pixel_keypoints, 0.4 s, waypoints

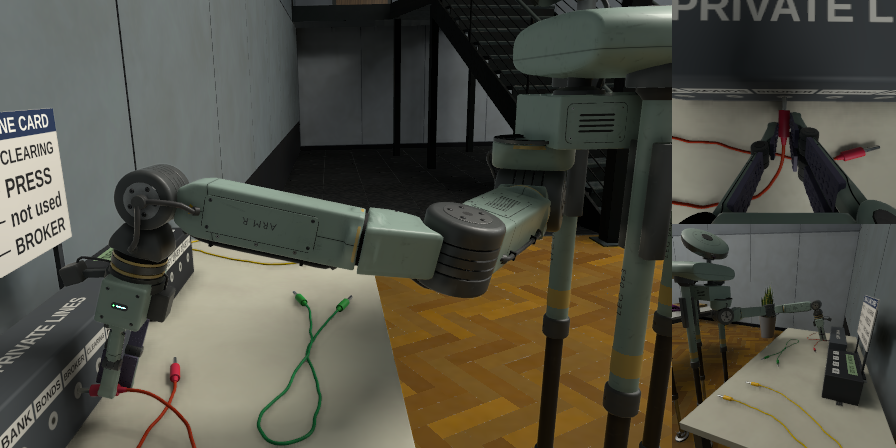R -281 195 681, -29 93 23, -2 -25 97, 14. Base. Camera 417, -2 -97 -25

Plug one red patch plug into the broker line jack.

R281602503258735512265722493 B500500500
